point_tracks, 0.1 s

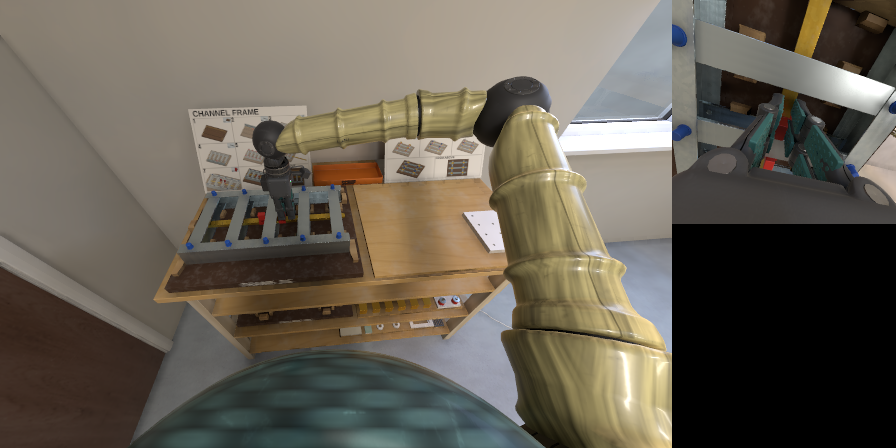R -154 -37 695, -1 70 72, 9 71 -69, 13. Base. Head 0 46. Camera 552, 0 -70 -72
0: (278.9, 178.7, 0.609)
1: (285.8, 207.6, 0.707)
2: (285.2, 214.8, 0.684)
base: (0.000, 0.000, 0.000)
head: (0.000, 0.800)

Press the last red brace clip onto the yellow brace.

0: (278.5, 178.4, 0.609)
1: (285.7, 208.8, 0.702)
2: (285.3, 213.2, 0.688)
